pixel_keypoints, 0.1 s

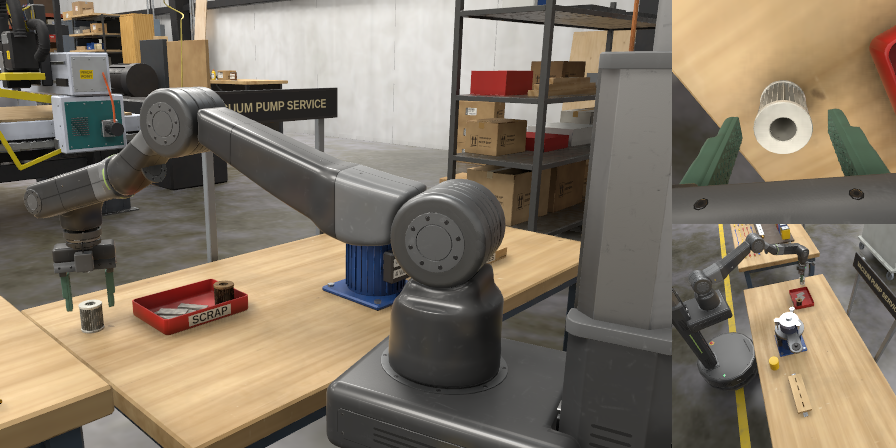R -489 156 1221, 0 97 25, 95 -8 30, 66. Base. Camera 514, 0 -97 -25

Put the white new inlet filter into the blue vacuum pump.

R250540503 B500500500
